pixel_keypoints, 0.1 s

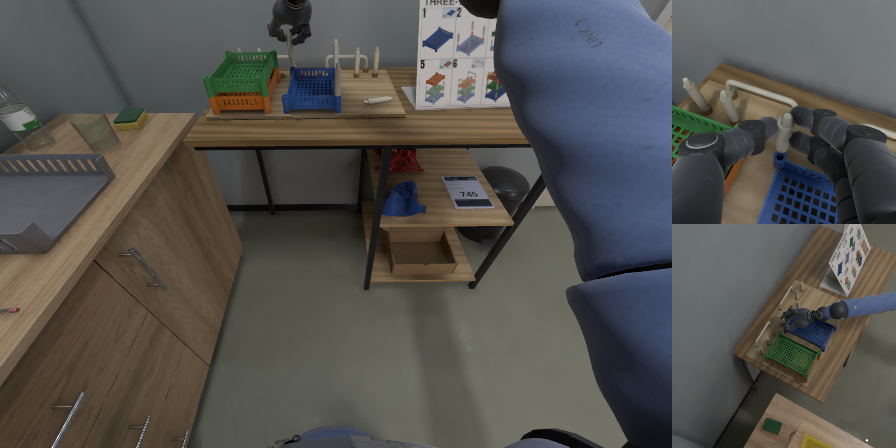R -155 -617 896, -24 -12 96, 95 -25 20, 11, tips 0 -17 176, 15 16 177, -15 17 178. Base. Camera 378, 0 -69 -72

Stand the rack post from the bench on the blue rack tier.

R455186502450220503456218500t500508497i500494498m500493498 B500500500
